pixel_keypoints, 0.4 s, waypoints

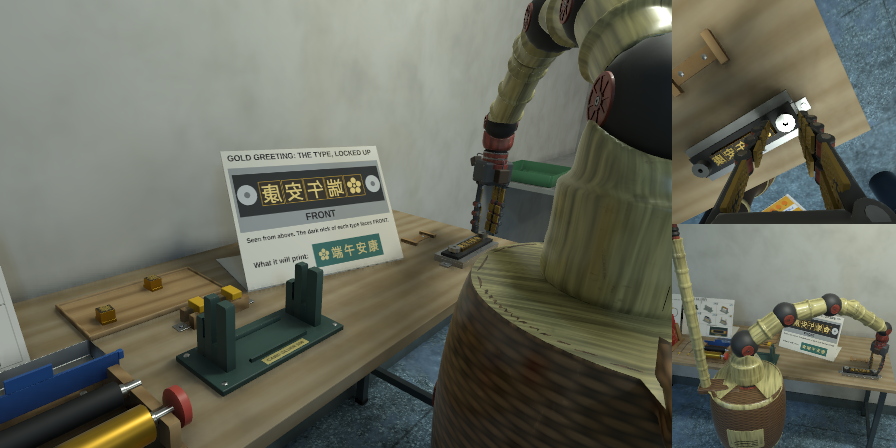R 409 3 1272, -6 95 30, 93 -5 35, 42. Base. Camera 1229, 6 -95 -30

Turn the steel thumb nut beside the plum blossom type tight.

R659402457638470454665468463 B500500500
